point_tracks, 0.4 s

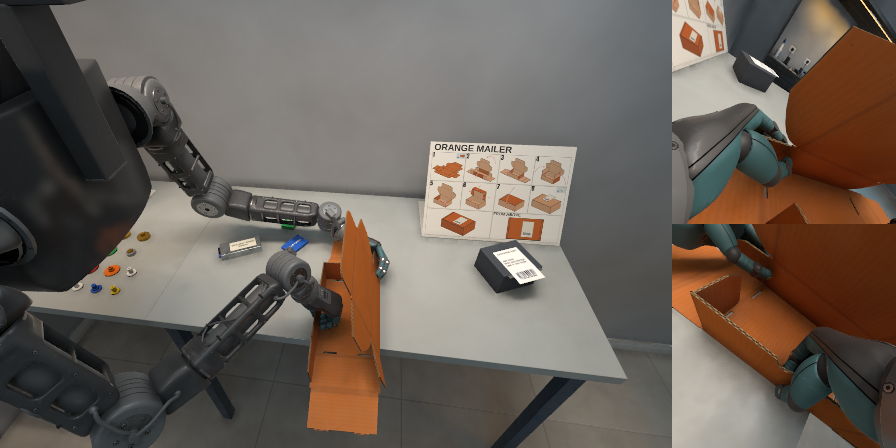R -39 238 858, -22 69 69, 98 14 17, 0, tips 15 39 122, 20 52 122, 5 52 122, -12 50 120. L 97 135 920, 7 87 -48, -100 6 -3, 8, tips 16 -44 119, 21 -63 124, 4 -70 125, -13 -76 121. Base. Camera 1607, -2 -75 -66
0: (329.2, 289.9, 0.775)
1: (315.7, 315.5, 0.856)
2: (323.4, 316.3, 0.859)
3: (0.015, 0.039, 0.122)
4: (0.020, 0.052, 0.122)
5: (0.005, 0.052, 0.122)
6: (-0.012, 0.050, 0.120)
10: (365.3, 233.2, 0.979)
11: (365.2, 272.3, 0.920)
12: (375.3, 271.6, 0.921)
13: (0.016, -0.044, 0.119)
14: (0.021, -0.063, 0.124)
15: (0.004, -0.070, 0.125)
16: (-0.013, -0.076, 0.121)
base: (0.000, 0.000, 0.000)

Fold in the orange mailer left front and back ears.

0: (327.5, 292.3, 0.782)
1: (313.7, 317.7, 0.862)
2: (321.3, 318.5, 0.866)
3: (0.020, 0.071, 0.105)
4: (0.020, 0.036, 0.115)
5: (0.004, 0.048, 0.120)
6: (-0.011, 0.049, 0.119)
10: (366.8, 236.4, 0.971)
11: (367.8, 275.9, 0.913)
12: (375.1, 275.4, 0.913)
13: (0.019, -0.065, 0.109)
14: (0.020, -0.044, 0.117)
15: (0.005, -0.055, 0.121)
16: (-0.012, -0.070, 0.120)
